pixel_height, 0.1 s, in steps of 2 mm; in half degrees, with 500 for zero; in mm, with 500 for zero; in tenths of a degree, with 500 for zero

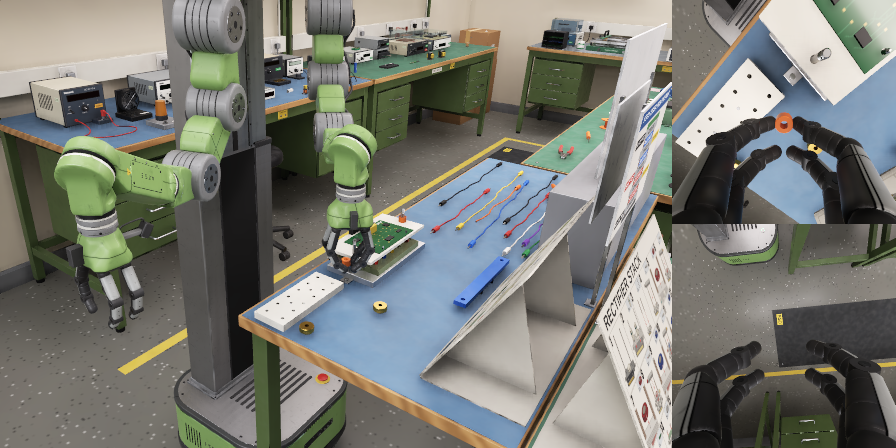R -361 547 793, 0 100 0, 77 0 -64, 49, tips 18 -33 147, 18 33 147, -18 32 146, -18 -32 147. L 42 586 1039, 0 100 -1, 99 0 16, 15, tips 19 15 147, 18 -16 147, -18 -10 145, -18 11 145. Base. Camera 1472, 1 43 90, 100 -3 0

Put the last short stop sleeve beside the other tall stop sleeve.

R111308463500500500501t500500500i500500499m500500500r500500499 L349248451502532500485t500497499i500505499m500499501r500501501 B500500500
